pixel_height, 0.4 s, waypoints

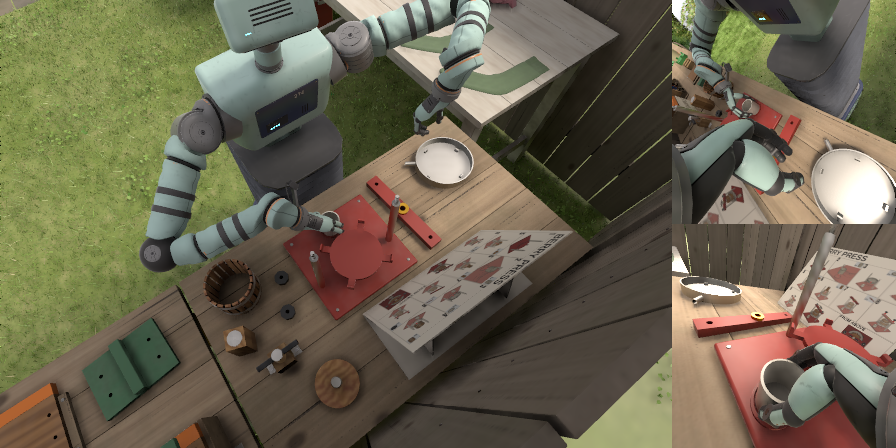R -65 924 449, 19 90 39, 90 -1 -43, 48, tips 13 10 104, 18 69 105, 4 70 105. L 208 738 634, 37 92 14, 86 -39 34, 25, tips 13 -21 105, 18 -58 105, 4 -58 105. Base. Camera 966, -5 90 43, 100 5 0

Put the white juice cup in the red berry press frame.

R329222044500500500505t500497500i500503500m500503500 L429129181500525500499t500500500i500500500 B500500500
